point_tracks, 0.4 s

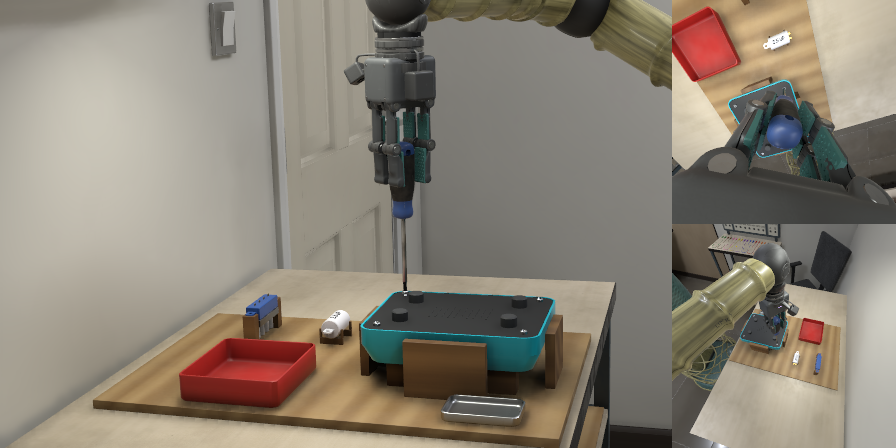R 88 -72 1441, 4 98 20, 82 -15 56, 31. Base. Camera 1339, -4 -98 -20
0: (399.2, 76.8, 1.417)
1: (386.2, 170.7, 1.427)
2: (416.4, 166.1, 1.456)
base: (0.000, 0.000, 0.000)

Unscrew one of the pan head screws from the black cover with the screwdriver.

0: (398.1, 78.4, 1.419)
1: (400.4, 171.1, 1.433)
2: (400.6, 168.8, 1.452)
